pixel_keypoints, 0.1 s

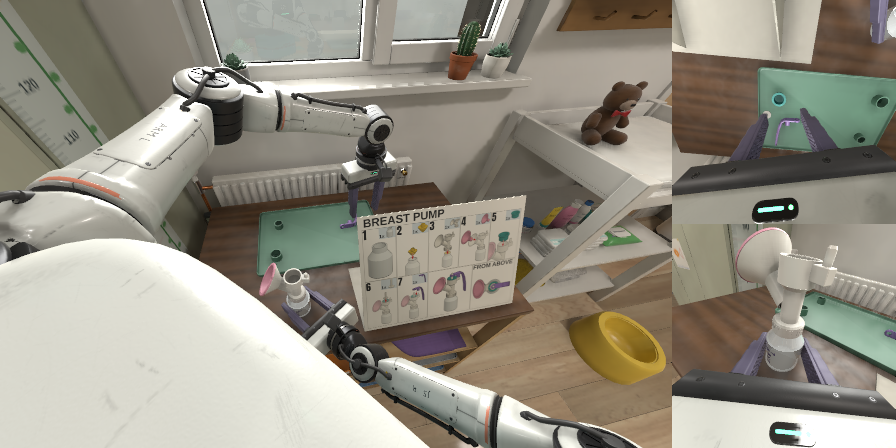R -104 202 637, -65 -23 72, 72 -50 48, 59. L 81 -44 694, 1 62 78, -92 32 -24, 60. Base. Head 38 46. Camera 630, 0 -70 -72

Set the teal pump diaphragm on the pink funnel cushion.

R488646501449624505471599497 L536444560517490558542482553 B500500500
